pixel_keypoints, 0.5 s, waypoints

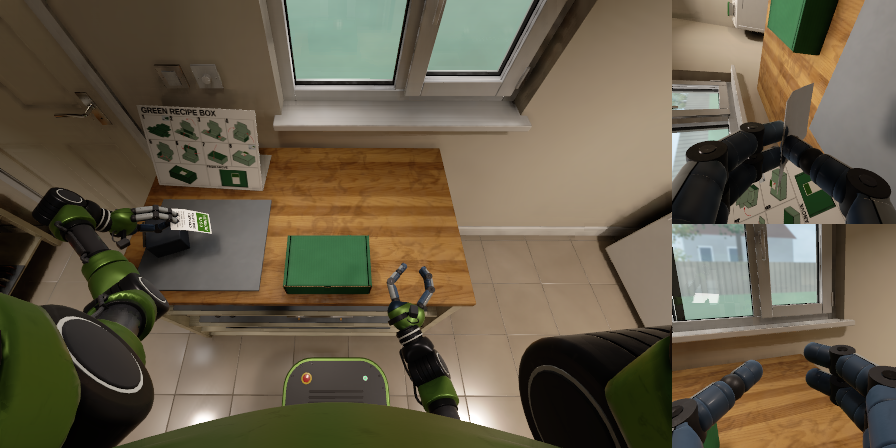R 204 125 767, 25 -89 37, 96 21 -16, 33, tips 0 -26 145, 12 24 146, -12 24 146. L -470 -13 833, 87 -8 48, -35 58 74, 0, tips 0 6 143, 12 -6 146, -12 -5 146. Base. Head 0 60. Camera 1756, 0 -50 -87

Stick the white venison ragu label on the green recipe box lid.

R568637501565564501587573499t500500500i500500500m500500500 L286497501337495501336489500t500486493i500516492m500516492 B500448499 E500500
